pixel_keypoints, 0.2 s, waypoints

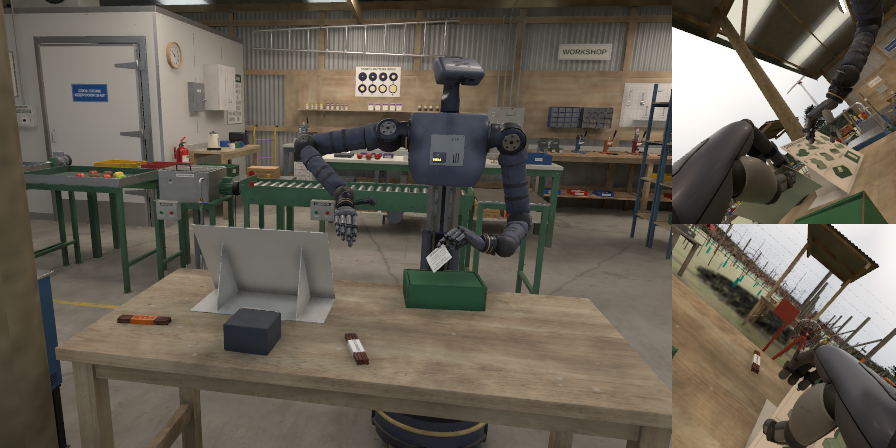R 50 55 1618, 0 96 -29, 5 -29 -96, 52, tips 15 13 124, 21 80 125, 4 80 125, -13 80 121, -28 82 109. L 351 75 1637, -88 47 -2, 45 85 27, 0, tips 15 -42 123, 16 -52 126, 6 -45 63, -10 -43 56, -22 -41 51. Base. Camera 611, 2 -97 -23

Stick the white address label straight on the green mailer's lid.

R514472500513528503515518497t500500500i500499500m500499500r500500500l500500500 L634507500605538501601526499t502492497i502512495r500500500l501501500 B493500521
